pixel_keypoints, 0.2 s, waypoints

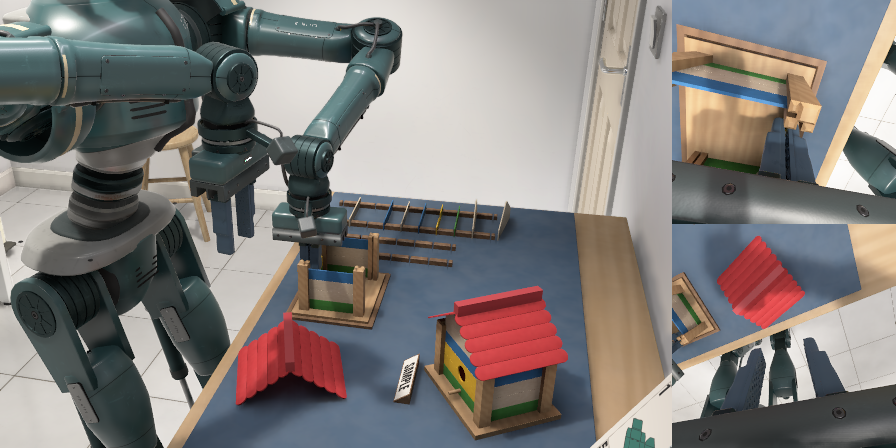R -126 15 959, 1 90 44, -39 41 -82, 40. L -40 87 1239, 1 90 44, -97 -10 21, 1. Base. Camera 1513, -1 -90 -44

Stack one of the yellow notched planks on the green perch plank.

R393382500 L473479501464577502485580499 B500500500
